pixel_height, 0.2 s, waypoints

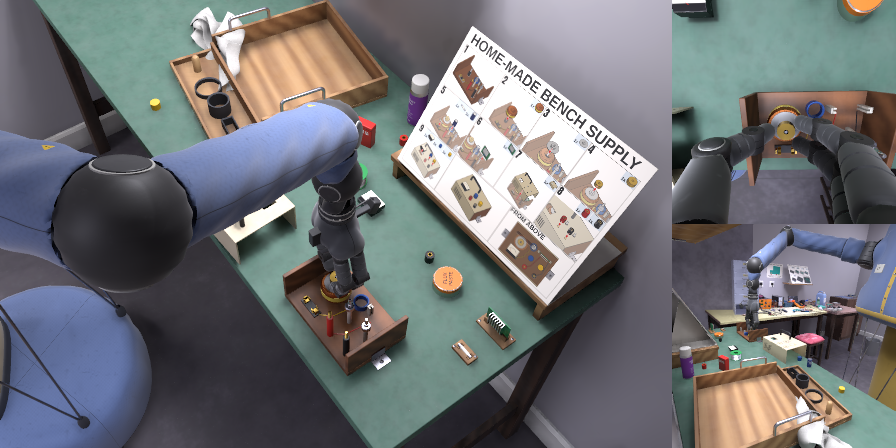R -1 1083 693, -1 100 0, 52 0 -86, 23, tips 0 -24 177, 15 22 178, -15 22 178. Base. Camera 1159, 0 80 59, 100 0 0

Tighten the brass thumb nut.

R335272074500460500499t500500500i500499500m500500500 B500500500
